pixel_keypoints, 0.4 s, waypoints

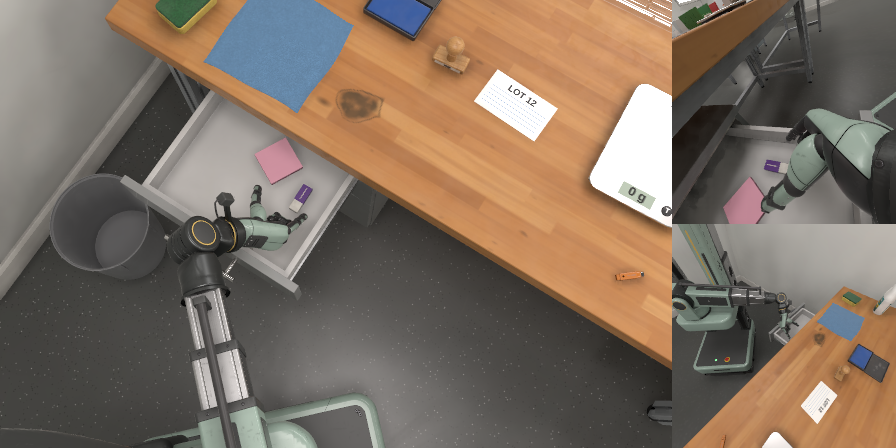R -109 -38 1436, 17 -57 81, 84 51 18, 62, tips 15 -5 125, 15 100 126, 7 44 74, -10 40 66. Camera 1491, -1 -23 -97

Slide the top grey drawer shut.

R422586454407504447441541466t500499500i500501500m500500500r500501499
